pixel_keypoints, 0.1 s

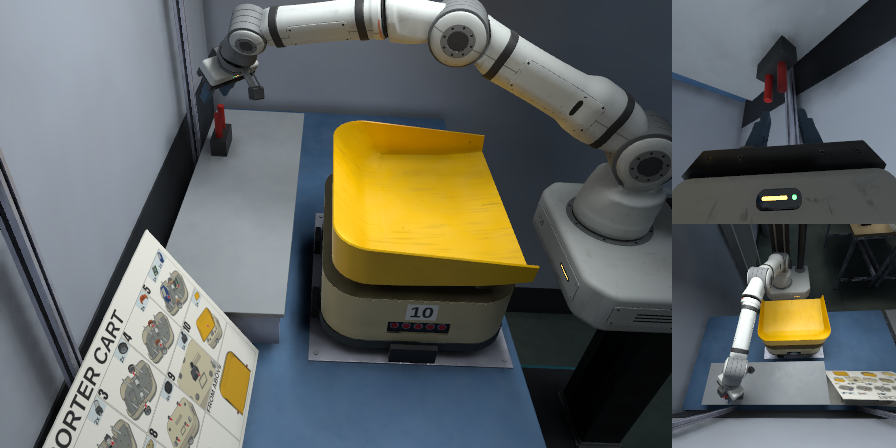R -260 -282 1175, -46 31 83, -70 44 -56, 38. Base. Camera 769, 6 -77 -63

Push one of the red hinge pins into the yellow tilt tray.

R396260504390301504368313503 B500500500
